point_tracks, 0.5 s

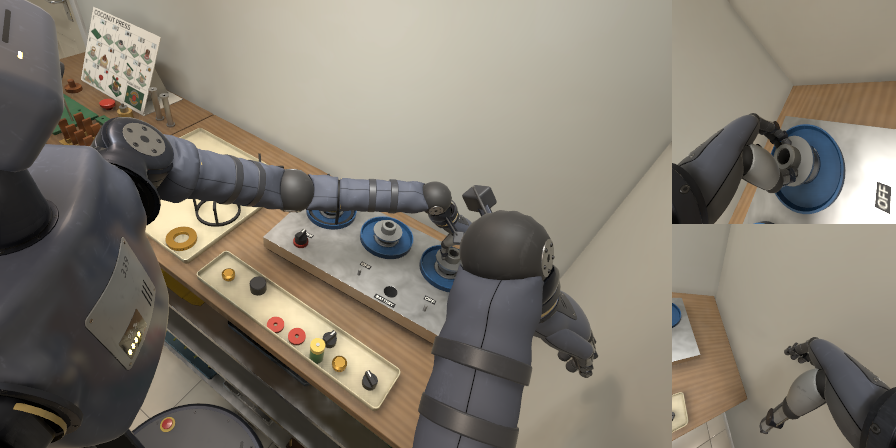R 230 153 499, -9 70 71, 99 2 11, 96, tips 15 -12 123, 21 106 124, 4 106 125, -13 107 122, -28 104 102. L 303 79 1020, -9 70 71, -97 11 -23, 31, tips 15 -24 124, 24 -69 125, 7 -71 125, -10 -43 56, -22 -41 51. Base. Camera 871, 9 -70 -71
0: (565.5, 288.7, 0.414)
1: (473.6, 344.9, 0.493)
2: (560.7, 344.0, 0.505)
3: (0.015, -0.012, 0.123)
4: (0.021, 0.106, 0.124)
5: (0.004, 0.106, 0.125)
6: (-0.013, 0.107, 0.122)
7: (-0.028, 0.104, 0.102)
10: (467.8, 220.7, 0.936)
11: (443.7, 254.9, 1.014)
12: (461.5, 252.2, 1.026)
13: (0.015, -0.024, 0.124)
14: (0.024, -0.069, 0.125)
15: (0.007, -0.071, 0.125)
16: (-0.010, -0.043, 0.056)
17: (-0.022, -0.041, 0.051)
base: (0.000, 0.000, 0.000)

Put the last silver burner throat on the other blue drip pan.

0: (565.3, 288.7, 0.414)
1: (473.4, 344.9, 0.493)
2: (560.5, 344.0, 0.505)
10: (466.4, 223.4, 0.941)
11: (445.1, 256.7, 1.022)
12: (457.7, 254.8, 1.030)
13: (0.017, -0.049, 0.117)
14: (0.022, -0.055, 0.121)
15: (0.006, -0.059, 0.121)
16: (-0.011, -0.043, 0.056)
17: (-0.021, -0.041, 0.052)
